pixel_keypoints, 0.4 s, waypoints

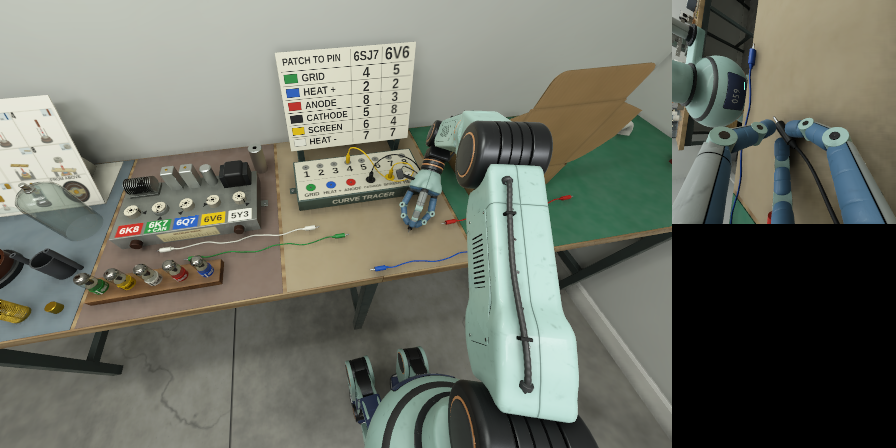R 222 -5 732, -31 95 11, 25 -3 97, 13, tips 0 -19 146, 12 3 144, -11 4 144. Base. Head -10 56. Camera 621, 0 -56 -83

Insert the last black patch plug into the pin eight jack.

R598383385573446451572443433t500500500i489499495m510499495 B500500500
